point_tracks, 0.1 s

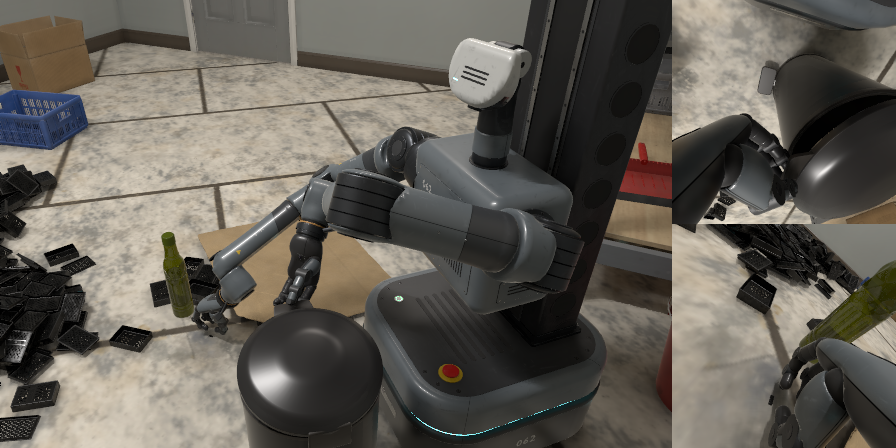R -343 296 1484, 0 84 55, -87 -27 42, 9, tips 18 29 107, 25 64 109, 6 44 75, -13 40 67. L -84 149 1014, -35 62 -70, 5 -74 -67, 6, tips 17 -37 123, 25 -59 125, 6 -60 125, -14 -58 121. Camera 1075, 0 -84 -55
0: (206.1, 296.2, 1.418)
1: (215.9, 330.8, 1.478)
2: (208.0, 327.2, 1.490)
3: (0.018, 0.029, 0.107)
4: (0.025, 0.064, 0.109)
5: (0.006, 0.044, 0.075)
6: (-0.013, 0.040, 0.067)
10: (314.6, 259.3, 1.098)
11: (291.0, 297.0, 1.005)
12: (291.0, 305.7, 1.023)
13: (0.017, -0.037, 0.123)
14: (0.025, -0.059, 0.125)
15: (0.006, -0.060, 0.125)
16: (-0.014, -0.058, 0.121)

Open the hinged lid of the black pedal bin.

0: (206.1, 296.2, 1.418)
1: (215.9, 330.8, 1.478)
2: (208.0, 327.2, 1.489)
3: (0.018, 0.028, 0.107)
4: (0.025, 0.064, 0.108)
5: (0.006, 0.044, 0.074)
10: (315.7, 240.7, 1.055)
11: (291.4, 283.6, 0.970)
12: (290.9, 292.2, 0.993)
13: (0.017, -0.033, 0.124)
14: (0.025, -0.060, 0.125)
16: (-0.014, -0.060, 0.121)
